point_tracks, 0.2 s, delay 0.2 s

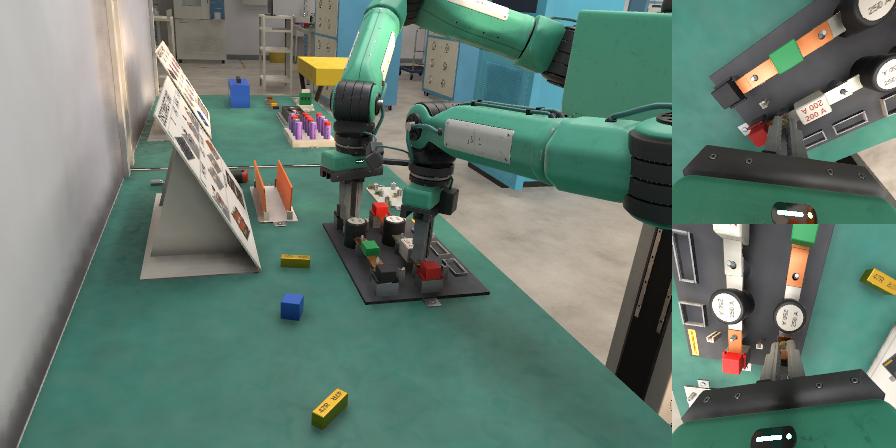R 26 -22 1059, -4 93 37, -84 17 -51, 10. L 139 45 910, -5 92 38, 46 -31 83, 9. Base. Camera 1229, 4 -93 -38
0: (351.9, 149.8, 1.015)
1: (355.3, 210.0, 1.067)
2: (342.2, 212.5, 1.052)
10: (428.4, 180.5, 0.865)
11: (422.9, 247.2, 0.923)
12: (416.9, 253.4, 0.898)
base: (0.000, 0.000, 0.000)

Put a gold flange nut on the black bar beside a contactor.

0: (351.8, 150.4, 1.015)
1: (358.5, 209.9, 1.071)
2: (338.8, 213.6, 1.048)
10: (428.2, 181.1, 0.865)
11: (424.8, 246.1, 0.929)
12: (416.0, 255.7, 0.893)
